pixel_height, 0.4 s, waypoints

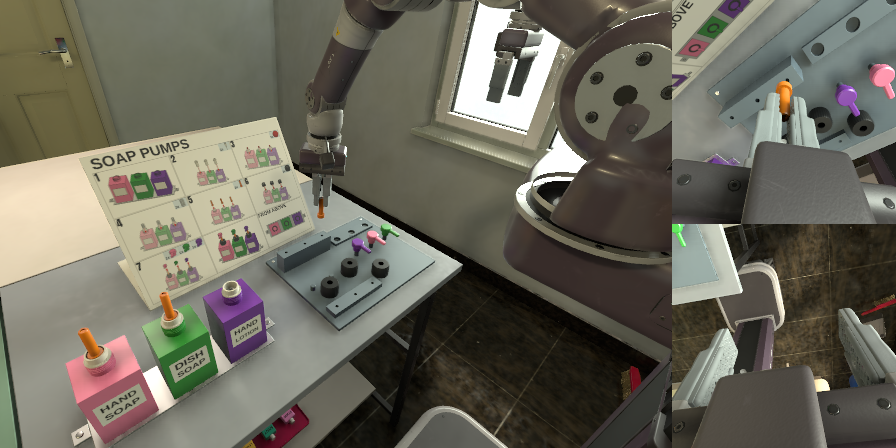R 381 157 783, 0 100 0, 73 0 68, 94. L -15 382 675, -1 100 1, 100 1 -8, 10. Base. Camera 519, 3 55 83, 100 -5 0

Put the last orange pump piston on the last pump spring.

R504092362500500500500 L282208190499451499498 B500500500
